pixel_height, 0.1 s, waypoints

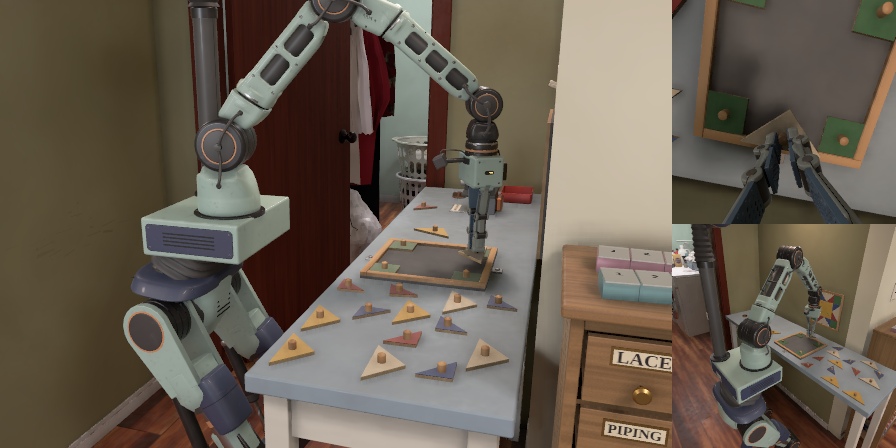R 290 399 1308, 0 100 0, -16 0 99, 12. Base. Camera 461, 0 27 96, 100 0 0

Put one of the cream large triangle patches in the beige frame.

R476243055500500500488 B500500500
